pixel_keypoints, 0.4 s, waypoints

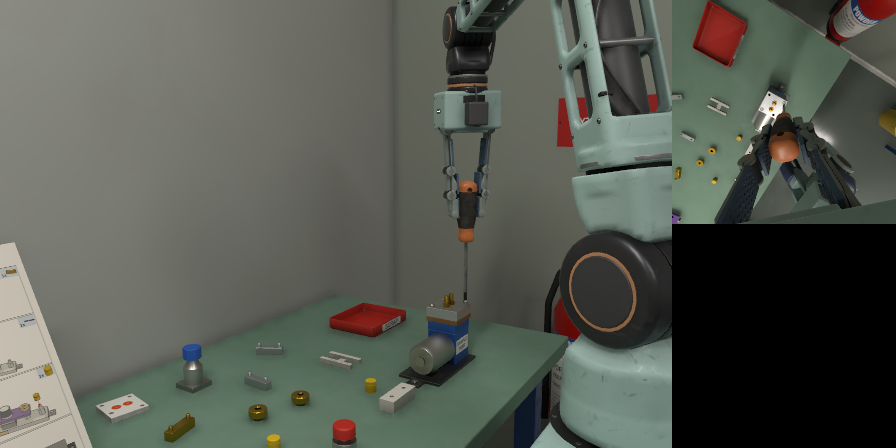R 215 -33 987, 3 99 16, 99 -5 14, 30. Base. Camera 402, -2 -99 -16

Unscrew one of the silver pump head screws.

R627360502616467520637470484 B500500500
